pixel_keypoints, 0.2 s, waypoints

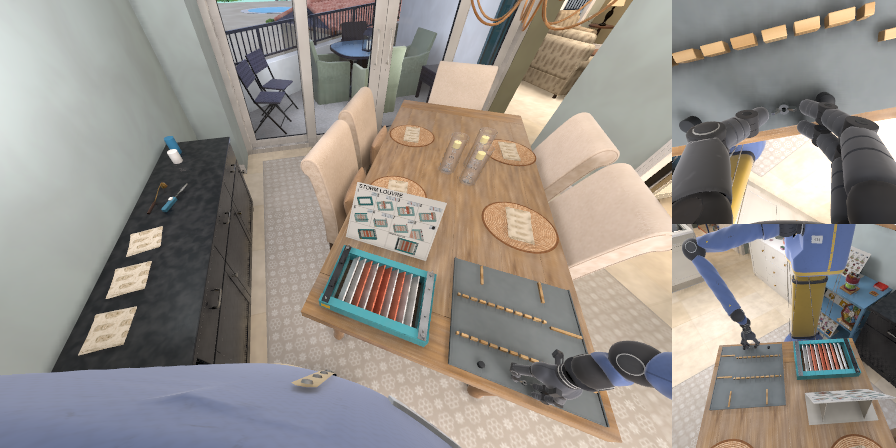R 649 544 772, 1 65 76, 80 45 -40, 39, tips 0 -32 177, 15 30 178, -15 30 178. Base. Camera 976, -1 -65 -76

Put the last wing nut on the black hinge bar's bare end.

R713731503680730500697746505t500499500i500500500m500499500 B500500500
